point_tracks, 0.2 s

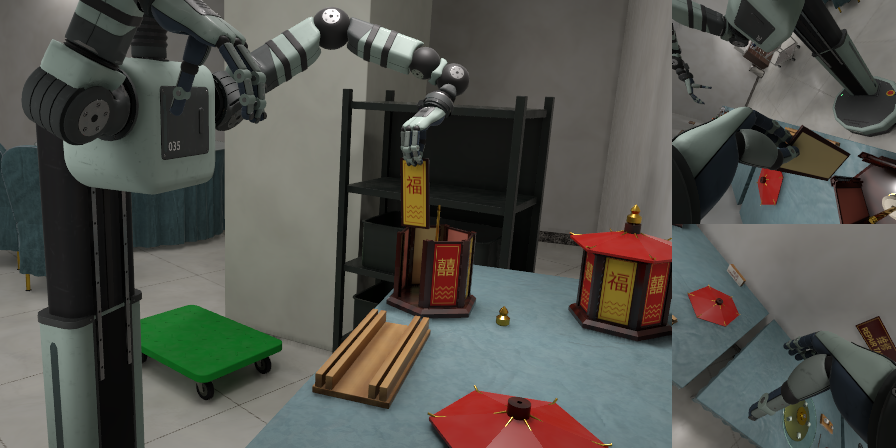R -126 -122 635, -4 97 22, 93 12 -35, 81, tips 13 -10 103, 18 89 104, 3 90 105, -11 90 102. L 165 -135 1280, -4 99 14, 76 -6 64, 0, tips 13 -33 104, 17 -46 105, 3 -45 105, -10 -43 102. Base. Camera 487, 4 -97 -22
0: (214.9, -12.8, 0.608)
1: (175.6, 105.5, 0.653)
2: (257.5, 110.4, 0.618)
3: (0.013, -0.010, 0.103)
4: (0.018, 0.089, 0.104)
5: (0.003, 0.090, 0.105)
6: (-0.011, 0.090, 0.102)
10: (415.9, 102.2, 1.263)
11: (415.7, 159.6, 1.286)
12: (409.2, 159.5, 1.274)
13: (0.013, -0.033, 0.104)
14: (0.017, -0.046, 0.105)
15: (0.003, -0.045, 0.105)
16: (-0.010, -0.043, 0.102)
base: (0.000, 0.000, 0.000)

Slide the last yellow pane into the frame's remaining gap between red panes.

0: (214.7, -12.9, 0.609)
1: (175.4, 105.3, 0.653)
2: (257.2, 110.2, 0.618)
10: (418.4, 105.5, 1.276)
11: (418.1, 162.2, 1.300)
12: (411.2, 162.1, 1.288)
13: (0.012, -0.042, 0.101)
14: (0.017, -0.040, 0.103)
15: (0.003, -0.044, 0.105)
16: (-0.010, -0.042, 0.101)
